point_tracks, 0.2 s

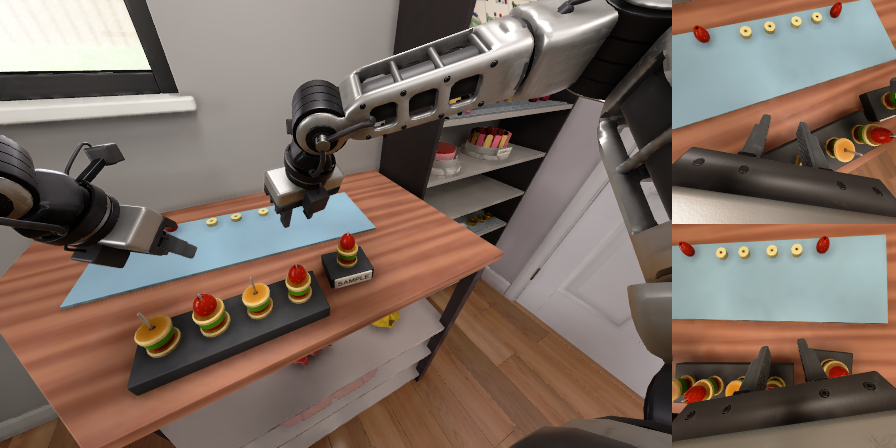R -74 -16 425, -27 49 83, 81 -35 47, 38. L -262 41 365, 9 37 92, 99 10 -14, 38. Base. Camera 388, 0 -81 -59
0: (306.3, 171.9, 0.326)
1: (282.0, 220.1, 0.412)
2: (309.3, 209.9, 0.439)
10: (93.5, 219.9, 0.254)
11: (189.7, 250.0, 0.361)
12: (158.3, 246.0, 0.369)
base: (0.000, 0.000, 0.000)

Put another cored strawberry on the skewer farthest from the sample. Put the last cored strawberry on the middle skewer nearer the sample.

0: (306.1, 167.9, 0.366)
1: (284.2, 210.2, 0.456)
2: (309.4, 202.1, 0.481)
10: (101.2, 211.5, 0.289)
11: (185.3, 239.1, 0.399)
12: (154.9, 237.2, 0.403)
